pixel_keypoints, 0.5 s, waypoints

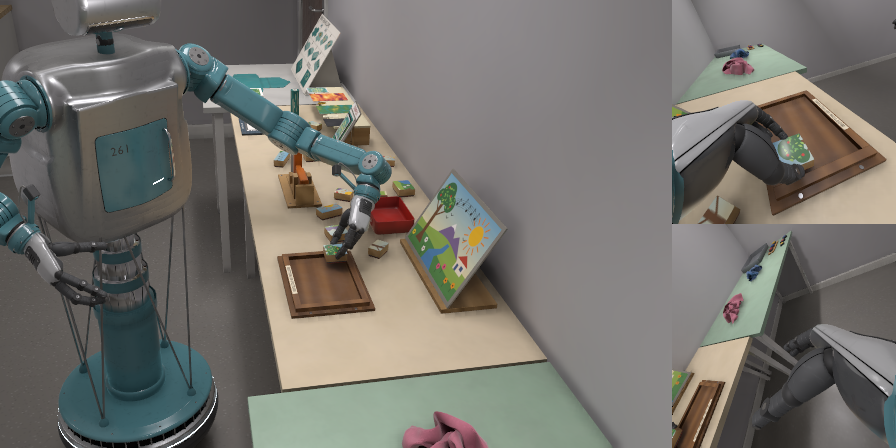R -455 90 1266, 84 17 51, 19 79 -59, 96, tips 15 -12 123, 21 106 124, 4 106 125. L 3 59 1583, -53 79 30, -21 -46 86, 29, tips 15 -16 124, 15 -75 125, 6 -45 63. Base. Camera 842, 3 -88 -47

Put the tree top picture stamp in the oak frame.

R199554500 L527480504499534500502544508t501484497i502516497m500500500 B500500500
